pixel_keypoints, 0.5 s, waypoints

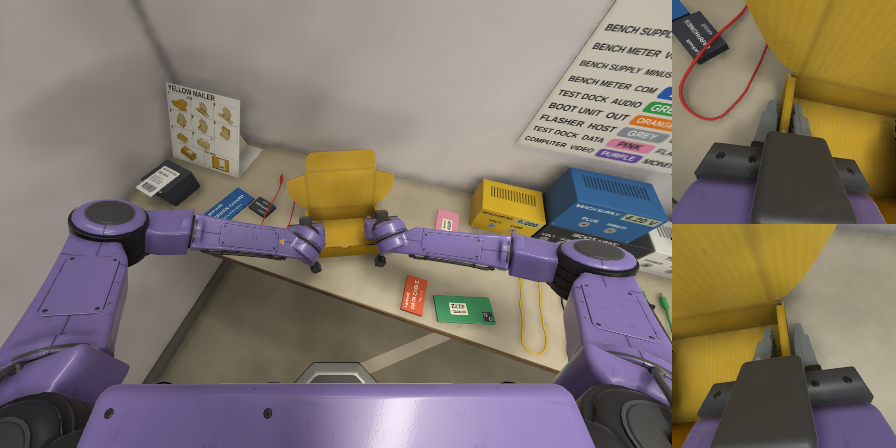R 121 -12 797, -4 -22 98, 100 -9 2, 28. L -85 7 786, -7 -20 98, 99 -9 6, 22. Base. Head 0 56. Camera 686, 0 -56 -83

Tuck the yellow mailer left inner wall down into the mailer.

R544510518530497517545494514 L469516501475500500466502501 B500500499 E500500
